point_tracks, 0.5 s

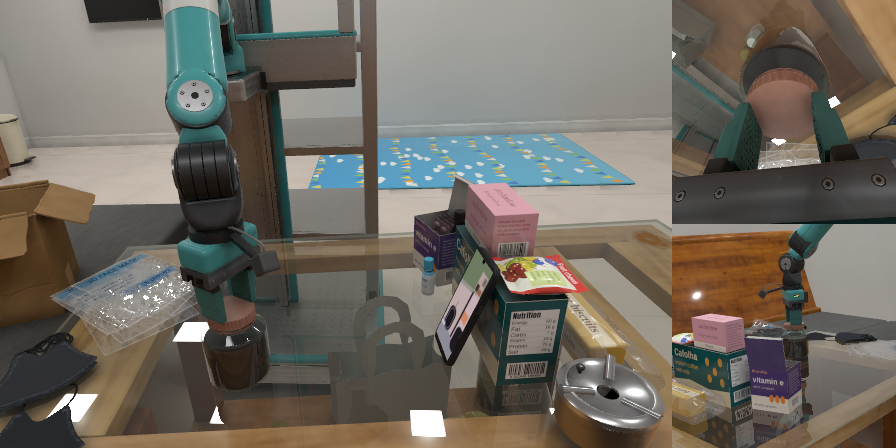R -147 106 635, 5 91 41, -55 37 -75, 47. Camera 477, -5 -91 -41
0: (214.3, 220.1, 0.585)
1: (244.8, 288.3, 0.660)
2: (209.7, 312.1, 0.610)

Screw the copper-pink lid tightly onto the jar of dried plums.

0: (217.3, 235.6, 0.597)
1: (249.1, 301.9, 0.669)
2: (210.5, 324.2, 0.624)
